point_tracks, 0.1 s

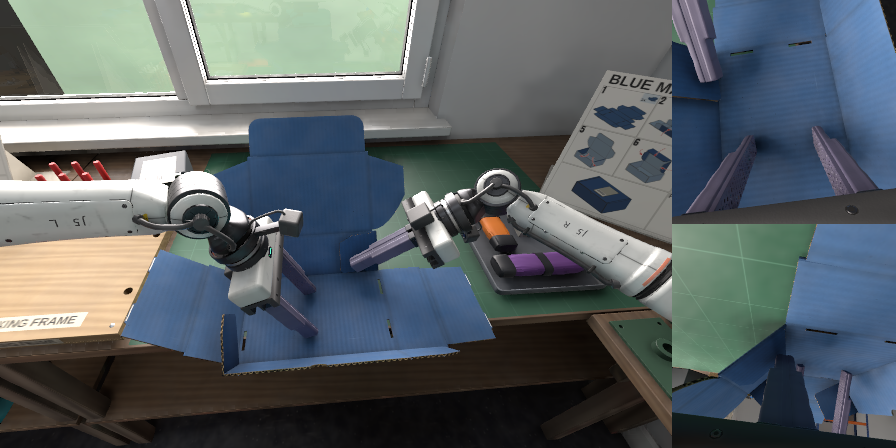R 42 72 551, -82 47 34, 9 68 -72, 0. L -48 143 504, 41 64 65, 9 68 -72, 70. Base. Head -5 43. Camera 1228, 0 -73 -69
0: (416.2, 232.3, 0.511)
1: (356.8, 257.7, 0.559)
2: (358.4, 266.1, 0.544)
10: (267.0, 269.3, 0.425)
11: (307.3, 332.2, 0.471)
12: (306.4, 285.0, 0.536)
base: (0.000, 0.000, 0.000)
head: (-0.081, 0.758)

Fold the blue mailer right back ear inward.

0: (434.3, 228.7, 0.490)
1: (371.0, 255.4, 0.538)
2: (373.0, 264.1, 0.524)
10: (267.8, 273.1, 0.432)
11: (307.1, 335.1, 0.478)
12: (306.2, 288.1, 0.543)
